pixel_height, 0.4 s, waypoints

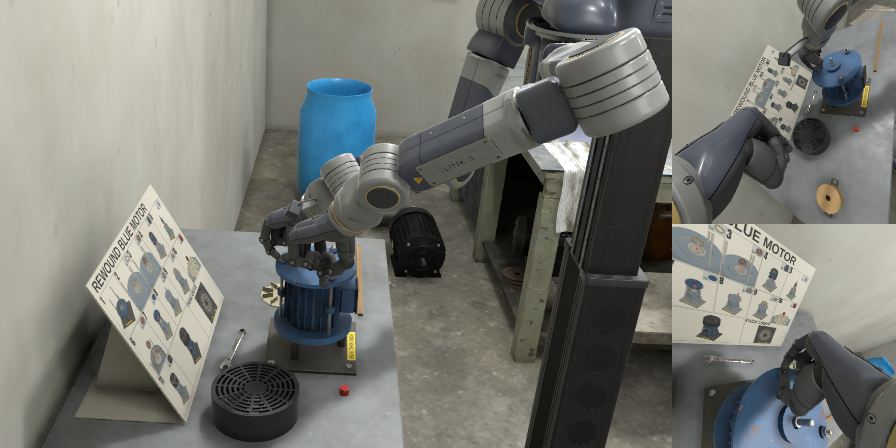R -66 706 1315, -4 100 3, -80 -5 60, 0, tips 14 35 107, 20 55 109, 6 45 63, -10 43 56, -22 41 51. L 13 574 1014, 0 100 0, 69 1 -72, 0, tips 21 -44 80, 17 -48 125, 6 -44 74, -10 -40 66, -22 -39 59. Base. Camera 898, 2 43 90, 100 -5 0

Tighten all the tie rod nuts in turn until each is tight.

R281260191500500500510t501493501i499510500m500499502r500499502l501500501 L323279324t500500500i500500500m500500500r500500501l500500501 B500500500
